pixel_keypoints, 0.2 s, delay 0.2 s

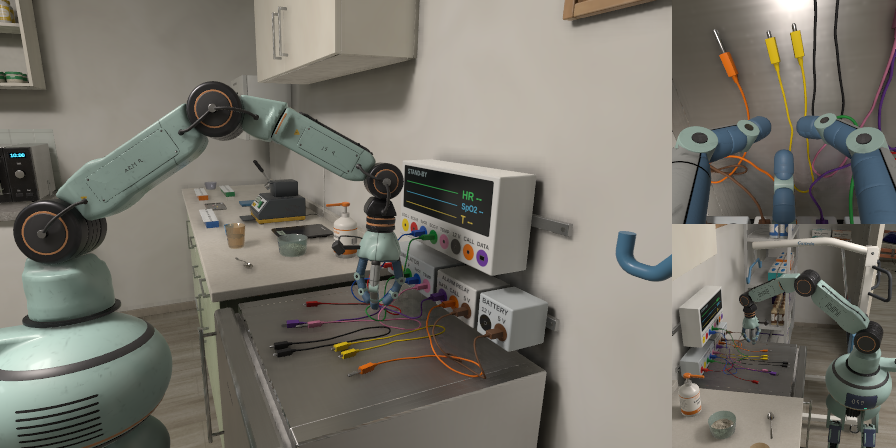R 86 160 891, -4 99 16, 24 -15 96, 27, tips 0 -21 146, 18 10 146, -19 11 146. Base. Camera 483, 0 -97 -24

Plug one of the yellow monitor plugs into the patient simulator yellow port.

R542534506532621496526613491t500500500i500500500m500500500
